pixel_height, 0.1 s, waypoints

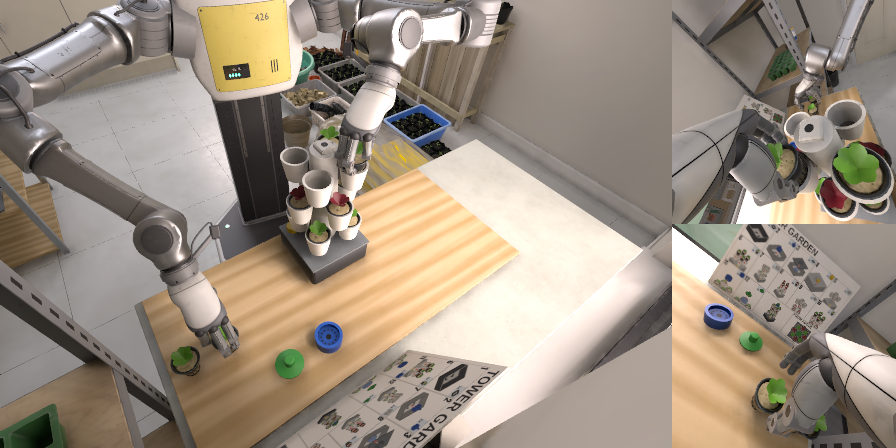R -213 693 304, 0 100 0, 57 0 -82, 70, tips 12 8 134, 26 96 136, 7 93 136, -11 44 71. L 50 457 559, 0 100 0, 43 0 90, 40, tips 14 -20 134, 26 -77 135, 7 -77 136, -11 -47 60. Camera 795, 2 76 65, 100 -3 0

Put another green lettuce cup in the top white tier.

R224337059500499500489t501505500i500496500m500492500r500500499 L353158339500500500504t500502500i500498500m500498500r500500500
